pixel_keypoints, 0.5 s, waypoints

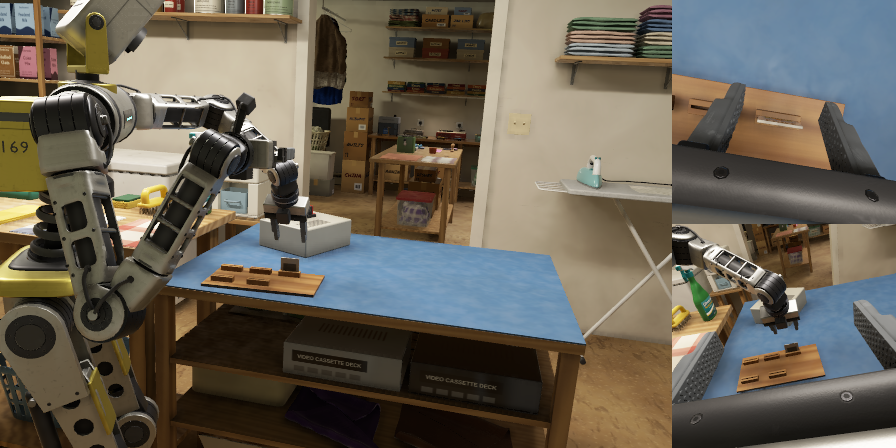R -143 -135 1081, 19 -14 97, 98 8 -18, 110. L -122 32 1552, 4 77 64, 98 9 -17, 63. Base. Camera 1280, 5 -97 -22

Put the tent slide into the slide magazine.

R400393500 L450479487468534489438531487 B500500500
